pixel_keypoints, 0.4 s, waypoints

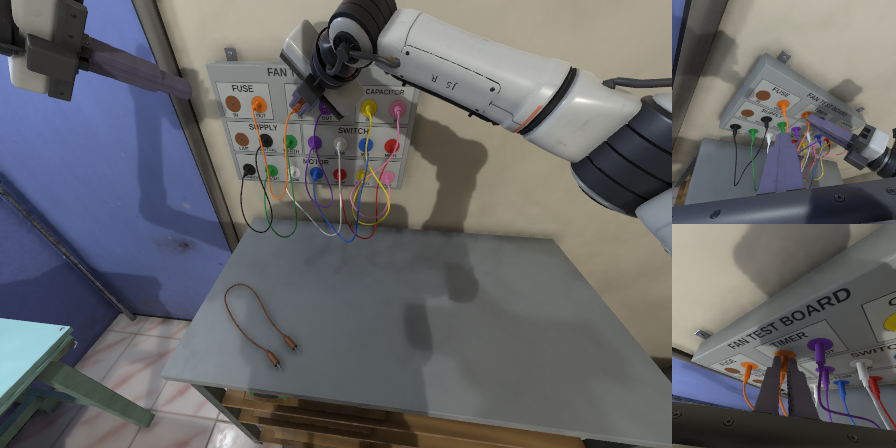R -76 -245 507, -41 -10 91, 70 60 38, 10. L -250 -219 395, 57 -5 82, 71 -48 -52, 0. Base. Head 0 40. Camera 504, 0 -77 -64

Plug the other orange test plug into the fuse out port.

R483286501460317505467328497 L241239512349291509344305509 B501500500
